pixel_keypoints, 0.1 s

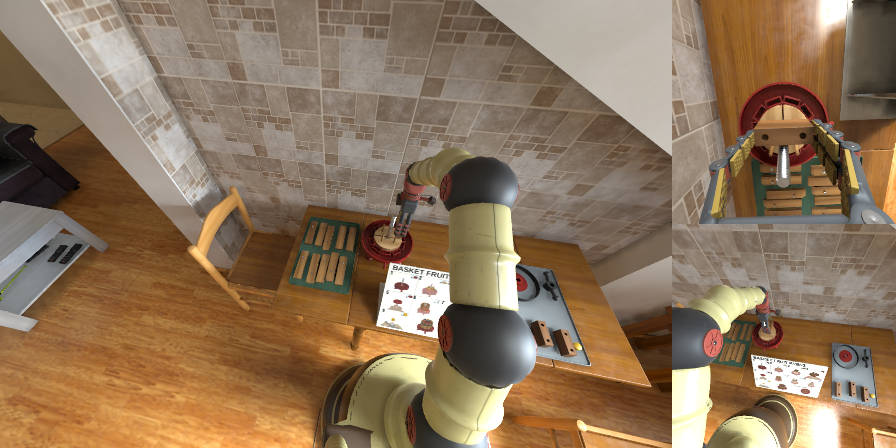R 279 0 1006, 0 61 79, -19 78 -60, 87. Base. Camera 1749, 0 -61 -79

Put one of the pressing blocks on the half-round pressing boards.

R569470502562487498562511506 B500500500
